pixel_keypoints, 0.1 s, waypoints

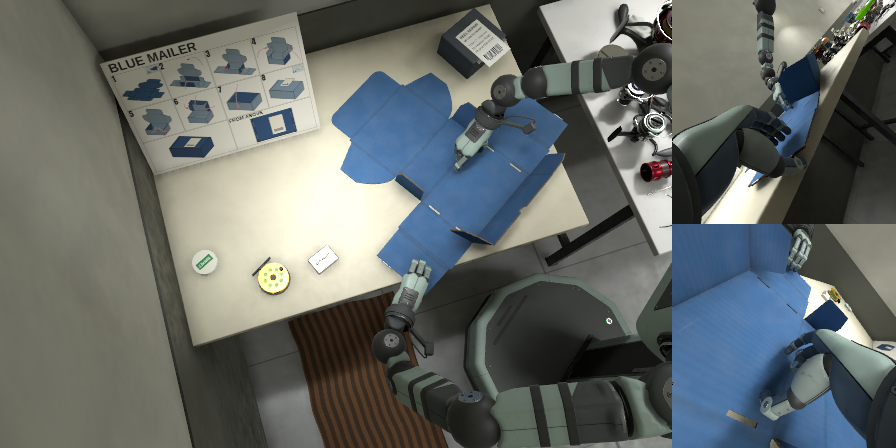R 323 -155 1380, 9 37 93, -76 62 -17, 41, tips 12 2 98, 12 76 100, 5 37 62, -8 34 55. L 191 122 1296, 22 -27 94, -32 89 33, 37, tips 12 -14 105, 17 -63 105, 3 -63 105, -10 -64 102. Base. Camera 1291, -1 -28 -96

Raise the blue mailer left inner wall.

R638371514642396512622421513t499499501i499504501m500499500r500500500 L587585462587573466595544469t500498500i500501500m500501500r500500500 B500500500
